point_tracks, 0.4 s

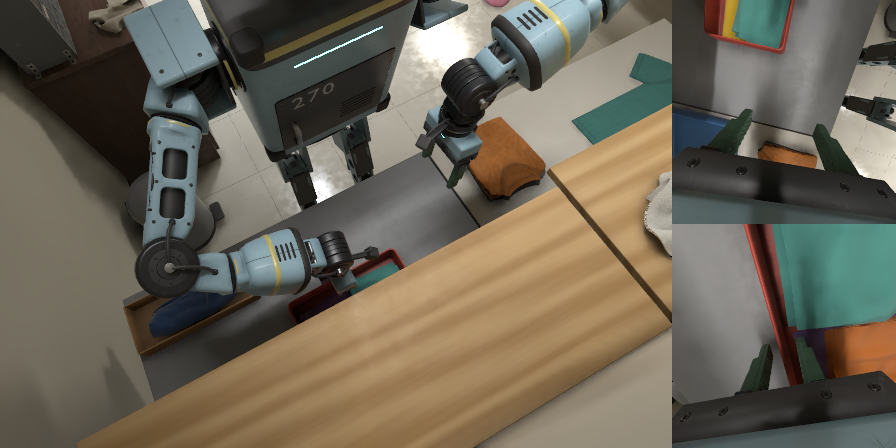R 5 134 1020, 5 36 93, 47 81 -35, 32. L 216 -119 862, -2 51 86, -46 -77 45, 80. Base. Camera 1045, -6 -37 -93
0: (334.3, 264.2, 0.908)
1: (332.1, 268.5, 1.029)
2: (342.1, 286.5, 1.011)
10: (454.0, 124.7, 0.759)
11: (425.5, 149.2, 0.885)
12: (452.8, 183.2, 0.840)
base: (0.000, 0.000, 0.000)

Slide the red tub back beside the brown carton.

0: (334.2, 264.1, 0.908)
1: (332.3, 269.0, 1.028)
2: (341.7, 286.1, 1.011)
10: (454.0, 124.6, 0.759)
11: (425.5, 149.2, 0.885)
12: (452.8, 183.2, 0.840)
